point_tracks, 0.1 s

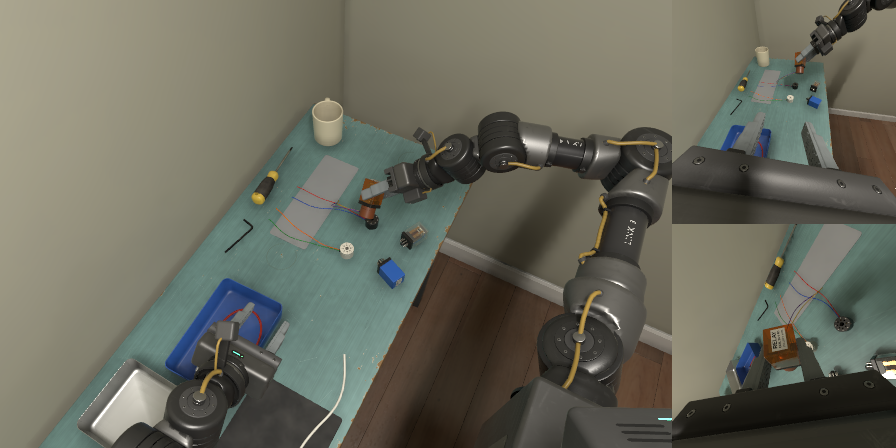R 79 -62 1063, -73 28 62, 65 1 76, 34. L -111 151 793, 30 -42 86, 88 46 -8, 52. Camera 1033, 0 -54 -84
0: (420.7, 174.3, 0.988)
1: (364.8, 192.9, 1.043)
2: (380.2, 194.2, 1.084)
10: (227.4, 371.3, 0.690)
11: (284.2, 330.9, 0.790)
12: (244.1, 309.0, 0.796)

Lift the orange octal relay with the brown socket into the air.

0: (412.8, 178.1, 0.975)
1: (360.9, 198.6, 1.037)
2: (367.1, 200.8, 1.052)
10: (228.5, 357.1, 0.711)
11: (286.7, 320.4, 0.808)
12: (248.1, 298.4, 0.817)
